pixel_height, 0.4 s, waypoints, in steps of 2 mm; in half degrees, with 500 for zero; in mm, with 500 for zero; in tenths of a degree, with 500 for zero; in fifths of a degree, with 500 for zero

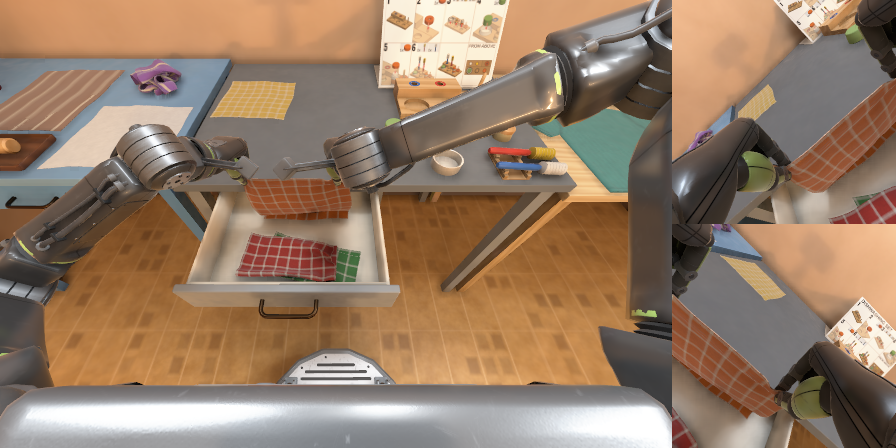R 0 379 390, -1 98 21, -16 -21 97, 0, tips 12 42 124, 17 50 125, 6 45 62, -10 42 56, -22 42 51. L -193 377 388, 1 98 20, -14 20 -97, 0, tips 9 -43 125, 17 -50 125, 6 -45 63, -10 -43 56, -22 -41 51. Base. Head 0 54. Camera 1304, 0 81 58, 100 0 0

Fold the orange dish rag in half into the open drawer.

R335190455494500500501t507532485i507470483m500500500r500500500l501499501 L245189456495500500500t510467484i507532482m500500500r500500500l501500500 B500500500 E501500
